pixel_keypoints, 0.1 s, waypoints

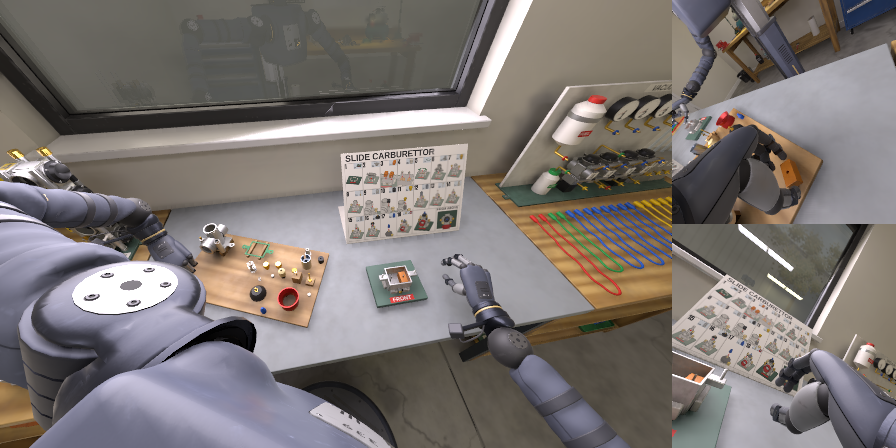R 315 132 636, -13 -6 99, 8 -100 -4, 23, tips 15 28 125, 24 66 125, 6 65 125, -10 40 66, -21 40 59. L -450 161 662, 0 67 74, -74 -50 45, 25, tips 15 -19 125, 15 -75 126, 6 -43 74, -10 -40 66, -21 -39 60. Base. Head 32 48. Camera 632, 0 -67 -74

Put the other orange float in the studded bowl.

R642588499608581500610554499t500500500i500500500m500500500r500500499l500500500 L324545500346574497351584503t500493500i500507500m500500499r500500500l500500500 B500500500 E497500
